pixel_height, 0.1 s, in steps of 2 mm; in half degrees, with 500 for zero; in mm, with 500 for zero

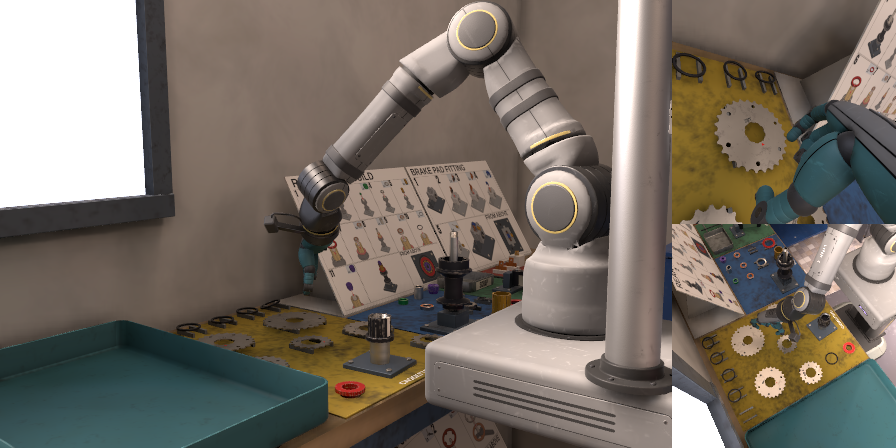R -54 263 1124, -9 100 1, -4 -1 100, 35, tips 13 6 94, 13 72 95, 5 37 62. Camera 1147, 0 13 99, 100 1 0

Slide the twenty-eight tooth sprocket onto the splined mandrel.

R296311420499523503496t500503500i500498500m500500501
